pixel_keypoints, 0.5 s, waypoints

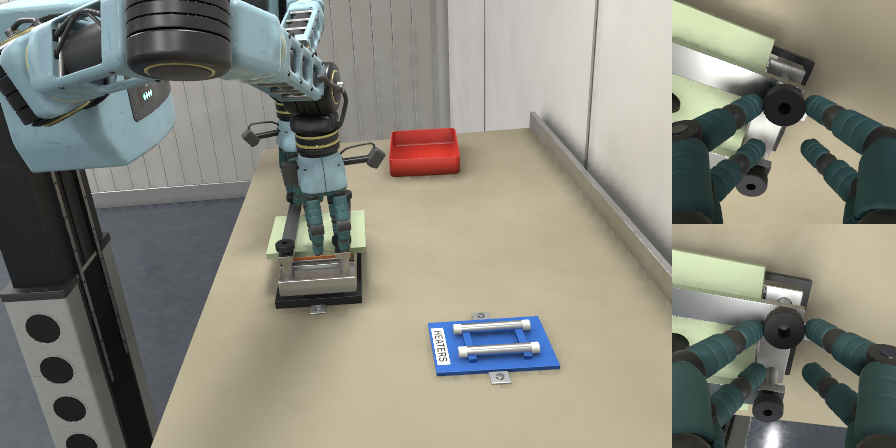R -11 20 972, 10 90 42, 16 40 -90, 27, tips 18 -21 131, 19 22 131, -19 22 131, -19 -21 131. L -54 -55 1143, 9 90 42, -32 -37 87, 27, tips 18 21 131, 19 -22 131, -19 -22 131, -19 21 131. Base. Camera 530, -9 -90 -42

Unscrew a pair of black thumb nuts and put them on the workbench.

R493407484491523468510524503t501517493i500474489m500475490r500525490 L451348510451448494467446526t500488496i500521492m500519494r500480493 B500500500
